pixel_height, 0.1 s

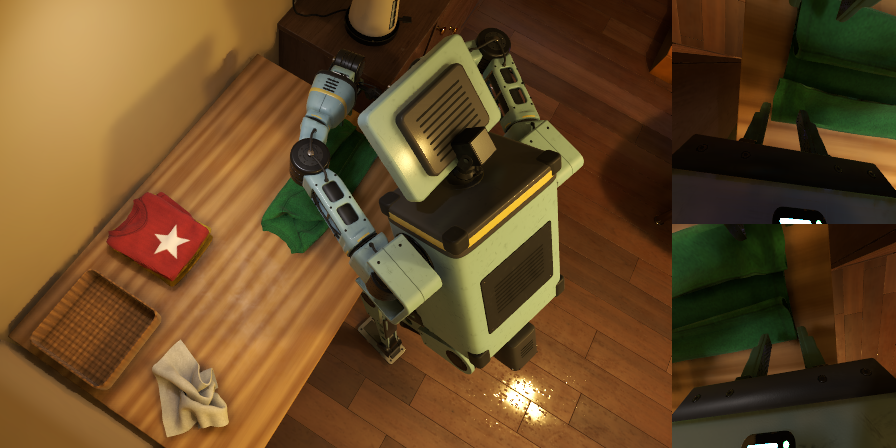R 259 1363 819, -11 99 0, 54 6 84, 38. L 160 1364 892, 5 99 -11, -54 -7 -84, 37. Base. Camera 1412, 9 92 37, 100 -10 0

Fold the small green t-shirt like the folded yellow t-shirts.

R377139042495500503504 L343116042495500503500 B500500500
